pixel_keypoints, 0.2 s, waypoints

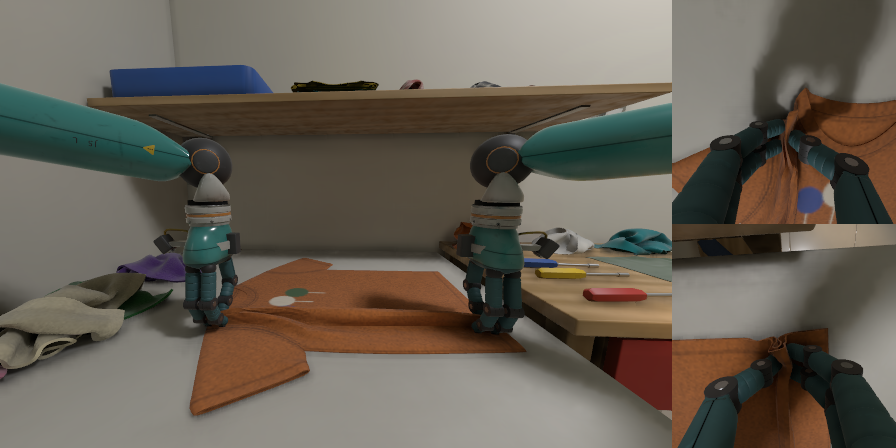R 226 147 344, 0 99 16, -6 16 -99, 0, tips 0 -9 146, 12 9 147, -12 7 147. L -190 145 361, 0 99 15, 5 -15 99, 3, tips 0 13 146, 12 -7 147, -12 -8 147. Base. Head 0 9. Camera 975, 0 -99 -15

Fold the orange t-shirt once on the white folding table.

R654532506641638510650652497t500534477i500473486m500474484 L377527506385631497379640510t500466478i500529483m500526484 B500500500
